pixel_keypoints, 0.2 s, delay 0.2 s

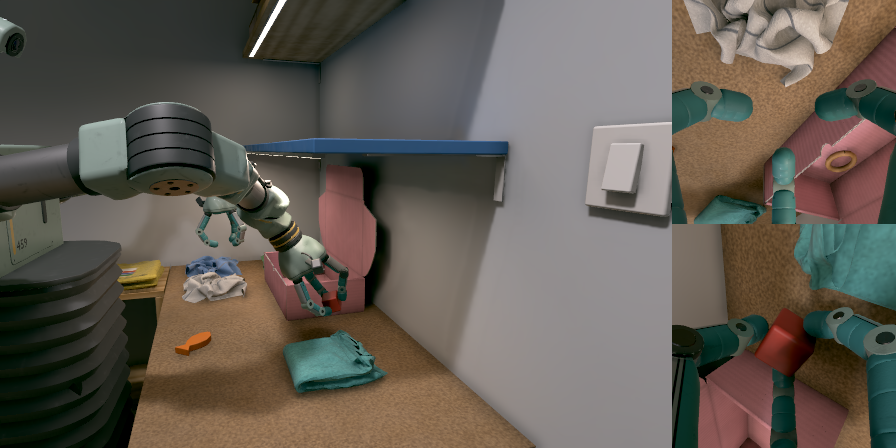R -9 152 838, 52 78 34, -85 47 23, 31, tips 0 -21 145, 22 12 146, -21 12 146. L -285 55 1106, 10 98 19, 13 -20 97, 47, tips 0 31 133, 27 -16 133, -27 -16 133. Base. Camera 385, 1 -99 -17

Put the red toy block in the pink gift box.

R447531502490590507475604502t500501499i486498495m514499495 L385463500398524503386535496t500499500i499500500m500501500 B500500500
